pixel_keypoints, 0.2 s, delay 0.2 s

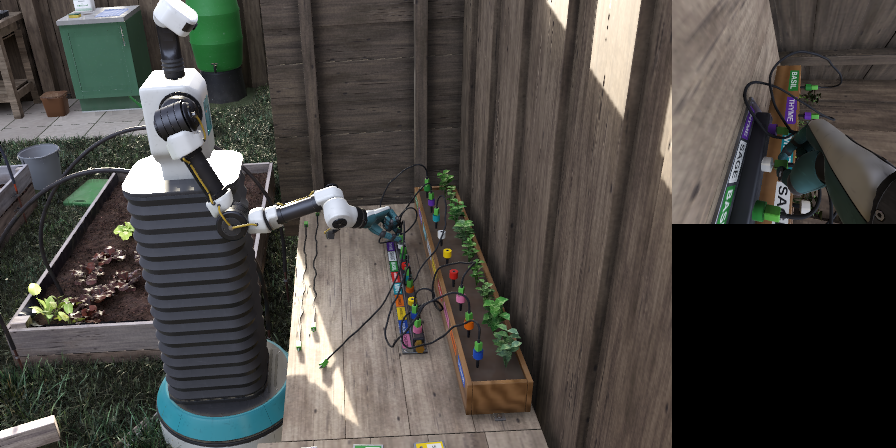R 189 41 2036, 78 62 8, 38 -57 72, 0, tips 10 38 123, 16 58 125, 7 45 63, -10 43 56, -22 42 51. Base. Camera 1066, -6 -88 -47

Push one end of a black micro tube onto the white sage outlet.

R531480500560521498563514502t505492501i499506500m499499507r500498506l501498505 B500500500
